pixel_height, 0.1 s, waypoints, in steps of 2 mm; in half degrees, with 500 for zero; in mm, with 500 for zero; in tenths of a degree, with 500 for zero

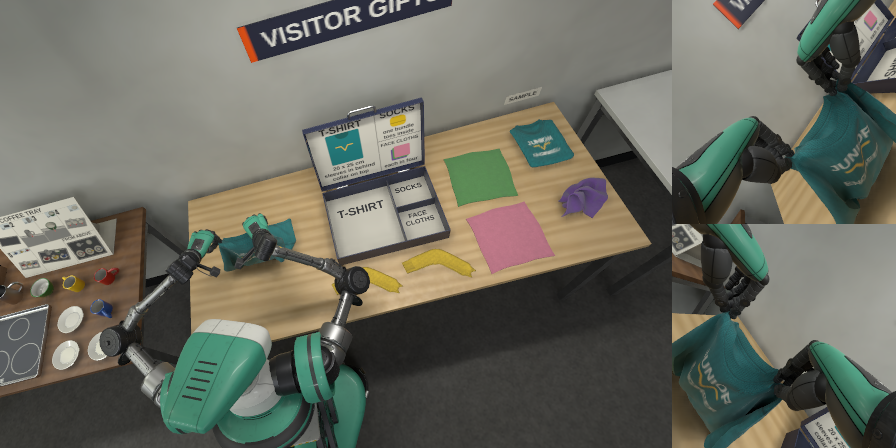R -471 1172 619, -9 93 35, -58 -34 74, 0, tips 15 39 124, 22 52 126, 3 52 126, -12 47 122, -27 48 109. L -621 1170 583, -6 93 37, -24 35 -91, 0, tips 14 -43 124, 23 -54 127, 4 -46 124, -12 -47 122, -28 -49 110. Base. Camera 2270, -14 87 47, 99 16 0

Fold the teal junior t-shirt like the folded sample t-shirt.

R257230550501500501500t504531485i497481491m501490495r500501500l500501500 L216242550t506471485i496523490m501506497r500500500l500500500 B480499501
